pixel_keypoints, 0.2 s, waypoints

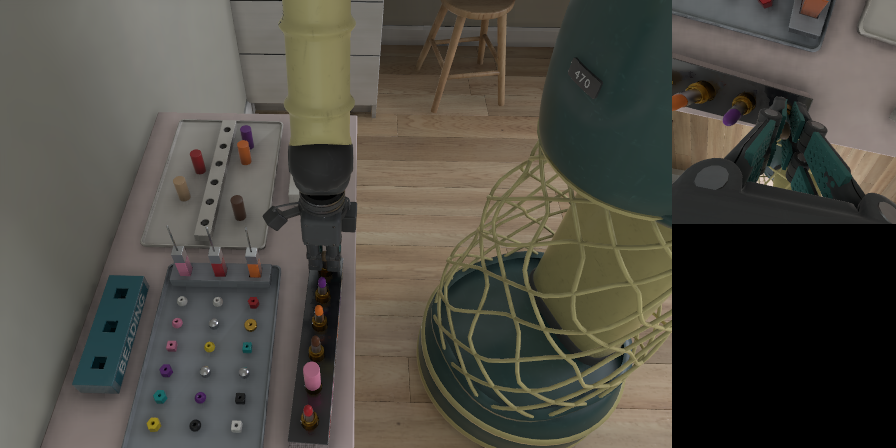R -18 55 868, 1 61 79, 8 -79 60, 7. Camera 796, 0 -61 -79

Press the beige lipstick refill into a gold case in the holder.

R486482503487558505489543500
